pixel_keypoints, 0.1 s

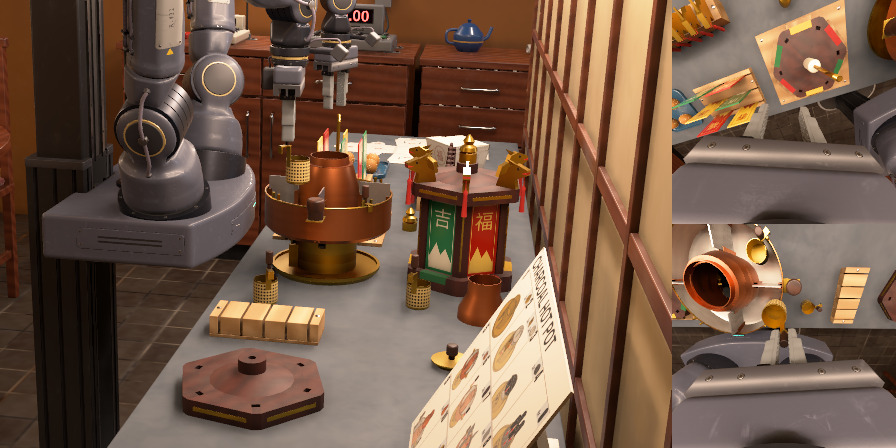R -83 -159 1816, -3 96 28, -3 28 -96, 12. L -3 -269 2285, -3 96 28, -52 23 -82, 44. Base. Camera 651, 4 -96 -28

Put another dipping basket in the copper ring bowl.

R449265521448363520446367523 L500235500 B500500500
